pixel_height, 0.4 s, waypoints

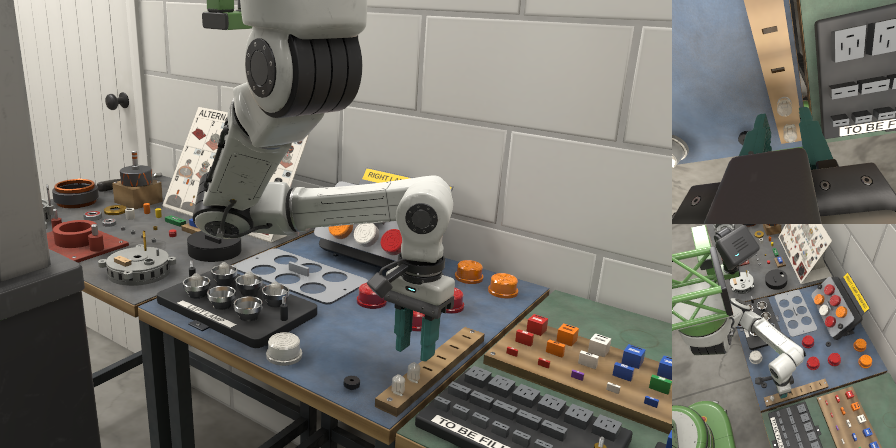R 134 534 906, 0 100 0, 79 0 -62, 34. Base. Camera 613, 1 35 94, 100 -2 0

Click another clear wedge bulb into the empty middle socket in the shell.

R413363046500500500500 B500500500
